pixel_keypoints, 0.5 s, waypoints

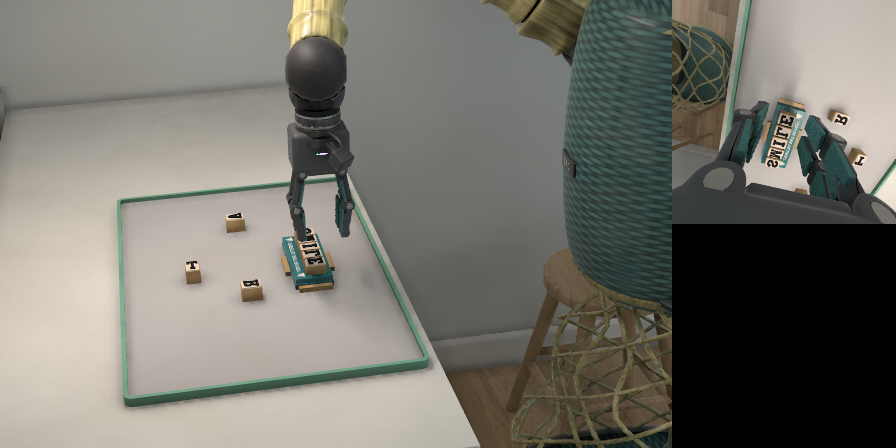R -22 -4 1621, 2 89 45, -98 10 -15, 50. Camera 840, -3 -89 -45

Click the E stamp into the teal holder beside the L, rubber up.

R492329494518442494470449494
